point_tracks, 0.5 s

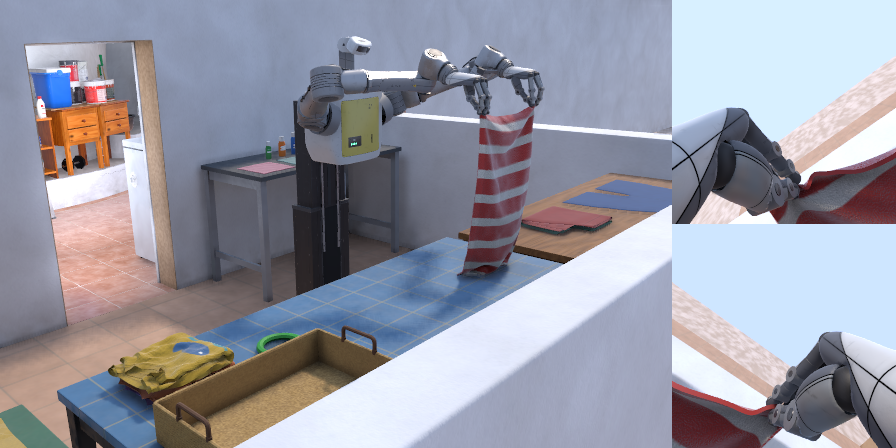R 450 -345 2014, 33 94 -3, 63 -24 -74, 0, tips 17 42 135, 26 53 135, 7 55 136, -11 51 131. L 659 -408 2214, 32 95 -3, -63 24 74, 0, tips 17 -44 134, 25 -55 136, 3 -55 136, -11 -51 131. Base. Camera 810, -3 -96 -28
0: (469.6, 72.8, 2.018)
1: (480.1, 111.0, 2.022)
2: (485.3, 108.5, 2.007)
3: (0.017, 0.042, 0.135)
4: (0.026, 0.053, 0.135)
5: (0.007, 0.055, 0.136)
6: (-0.011, 0.051, 0.131)
10: (519.8, 67.5, 2.218)
11: (529.1, 102.3, 2.222)
12: (534.2, 100.1, 2.207)
13: (0.017, -0.044, 0.134)
14: (0.025, -0.055, 0.136)
15: (0.003, -0.055, 0.136)
16: (-0.011, -0.051, 0.131)
base: (0.000, 0.000, 0.000)

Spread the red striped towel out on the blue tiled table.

0: (469.9, 56.3, 2.005)
1: (480.4, 94.7, 2.008)
2: (485.7, 92.1, 1.993)
3: (0.022, 0.082, 0.114)
4: (0.018, 0.031, 0.124)
5: (0.006, 0.042, 0.129)
10: (520.5, 52.5, 2.204)
11: (529.9, 87.6, 2.208)
12: (535.0, 85.2, 2.193)
13: (0.022, -0.081, 0.114)
14: (0.019, -0.031, 0.124)
15: (0.005, -0.043, 0.129)
16: (-0.011, -0.052, 0.131)
